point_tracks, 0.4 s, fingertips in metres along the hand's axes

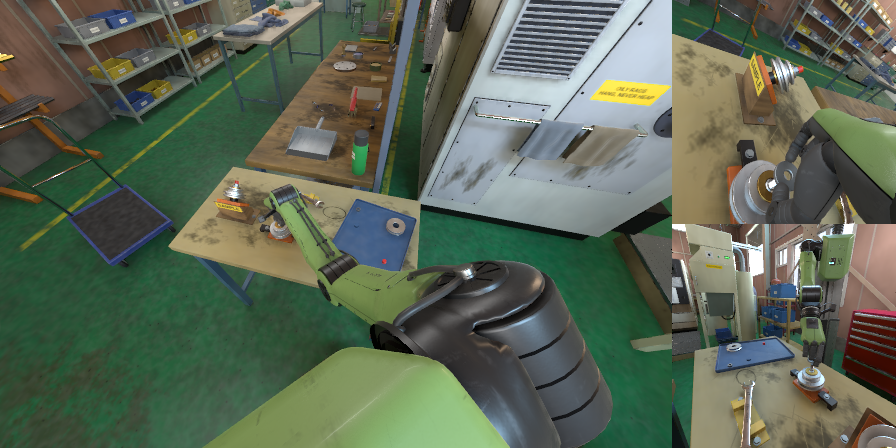R -219 -18 836, 0 59 81, -59 -65 48, 17, tips 17 25 107, 17 68 108, 6 45 63, -10 42 56. Base. Head -32 54. Camera 1614, 0 -59 -80
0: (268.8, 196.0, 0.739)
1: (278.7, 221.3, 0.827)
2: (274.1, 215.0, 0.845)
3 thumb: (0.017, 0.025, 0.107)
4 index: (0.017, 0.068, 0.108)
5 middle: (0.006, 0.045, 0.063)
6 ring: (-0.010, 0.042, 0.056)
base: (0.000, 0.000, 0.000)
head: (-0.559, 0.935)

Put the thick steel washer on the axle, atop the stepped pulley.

0: (269.5, 198.2, 0.748)
1: (278.3, 221.7, 0.840)
2: (275.6, 218.0, 0.850)
3 thumb: (0.017, 0.029, 0.104)
4 index: (0.018, 0.060, 0.105)
